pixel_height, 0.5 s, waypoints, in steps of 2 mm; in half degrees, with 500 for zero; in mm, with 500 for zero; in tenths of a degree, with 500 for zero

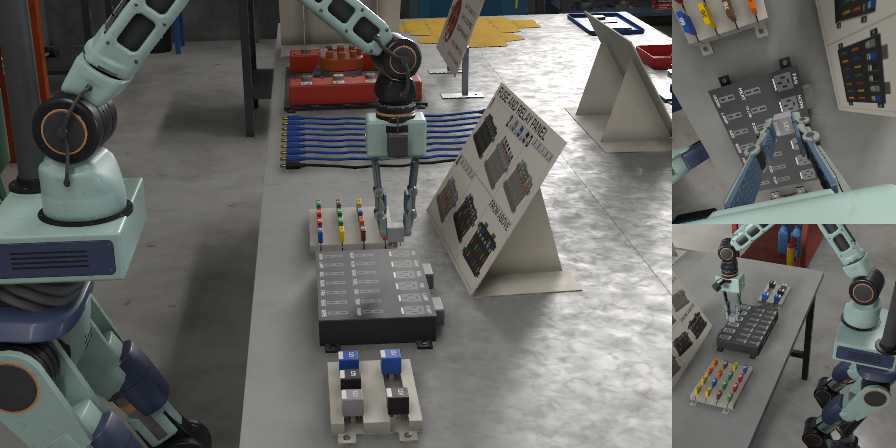R 82 633 1664, -1 100 -1, 100 1 3, 27. Base. Camera 1558, -1 36 93, 100 3 0

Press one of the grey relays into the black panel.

R399226449501500500489
